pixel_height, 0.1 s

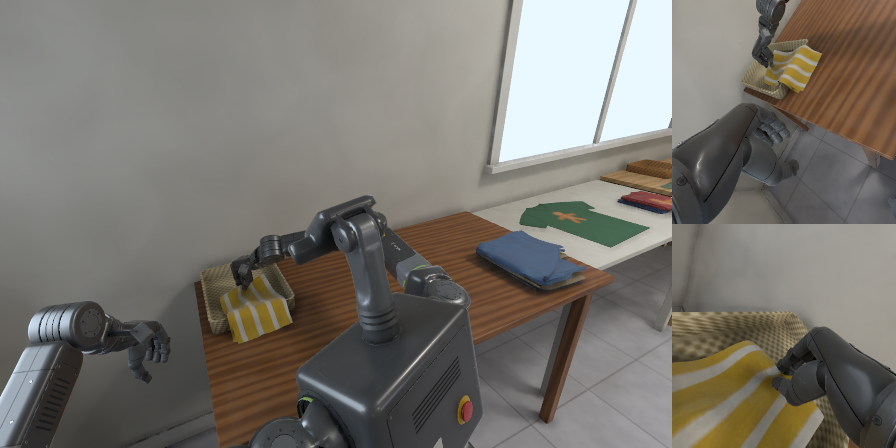R -350 651 964, -20 97 12, -84 -23 49, 0, tips 16 32 123, 21 47 124, 4 45 125, -13 47 121, -28 49 109. L -392 529 508, 0 100 0, -11 0 -99, 34, tips 15 -22 124, 21 -71 125, 4 -71 125, -13 -72 122, -27 -74 109. Base. Camera 701, -2 41 91, 100 5 0

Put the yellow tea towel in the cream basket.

R241287041499503497500t505539479i497478487m501490493r500500500l500501500 L153365173500500500499t500500500i500500500m500500500r500500500l500500500 B500500500
